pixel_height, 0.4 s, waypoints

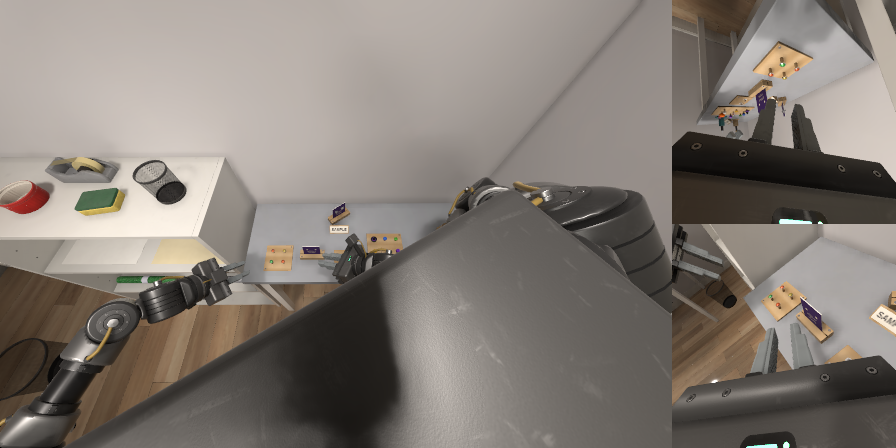R -35 653 249, -79 53 31, 44 13 89, 18. L -283 656 222, 49 65 58, -49 -34 80, 22. Base. Head -30 60. Camera 790, 0 87 50, 100 0 0

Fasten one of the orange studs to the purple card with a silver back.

R348253057504506477500 L279256067476469466500 B500500500
